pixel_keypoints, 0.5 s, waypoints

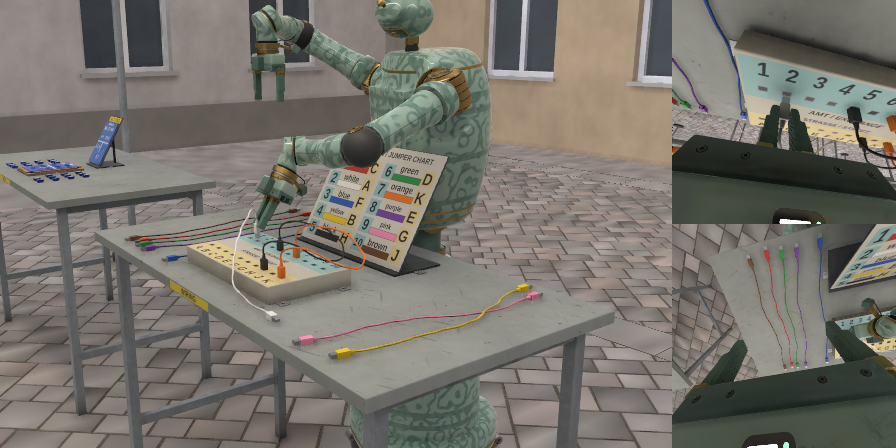R -194 -369 2147, 0 97 24, 60 19 -78, 110. L -195 -2 1896, -44 89 -10, 58 20 -79, 14. Base. Camera 1395, -1 -97 -24

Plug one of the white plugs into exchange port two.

R432246500 L445444502426506505422505499 B500500500
